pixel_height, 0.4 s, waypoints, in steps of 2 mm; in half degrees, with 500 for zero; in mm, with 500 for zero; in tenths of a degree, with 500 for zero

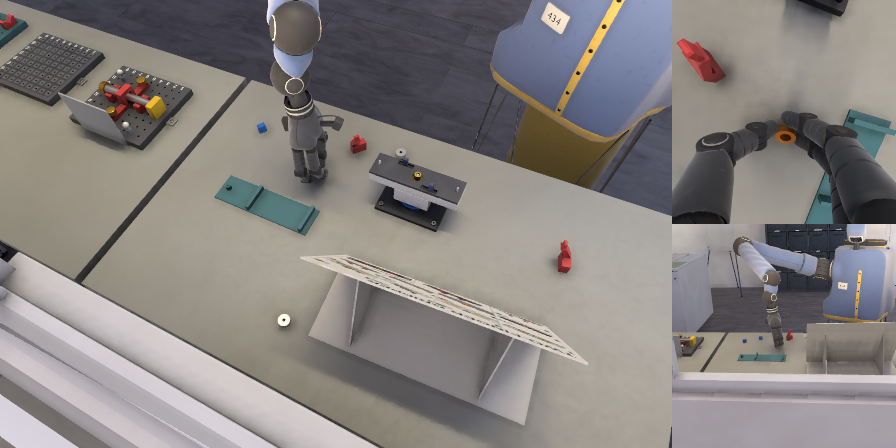R -96 866 688, 11 99 -8, -24 -5 -97, 10, tips 0 -19 176, 15 5 176, -15 23 178. Base. Camera 1746, -5 85 52, 100 6 0

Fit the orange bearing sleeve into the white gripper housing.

R318168440510500516490t500504499i500500500m500492498
